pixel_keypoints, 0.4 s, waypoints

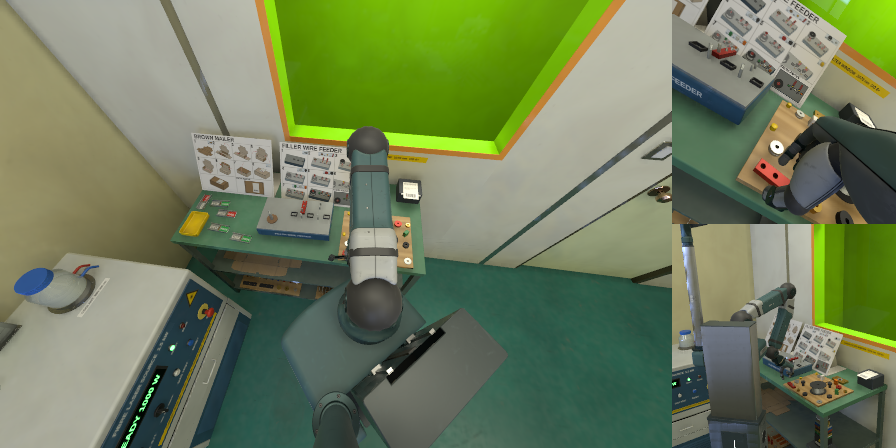R 50 128 965, -17 52 84, 23 -81 54, 19, tips 15 23 124, 15 70 125, 6 44 75. Base. Head -35 56. Camera 1797, 0 -56 -83

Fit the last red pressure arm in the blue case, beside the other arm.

R521524549514546549515538541t500500500i499500500m500500500 B500500500
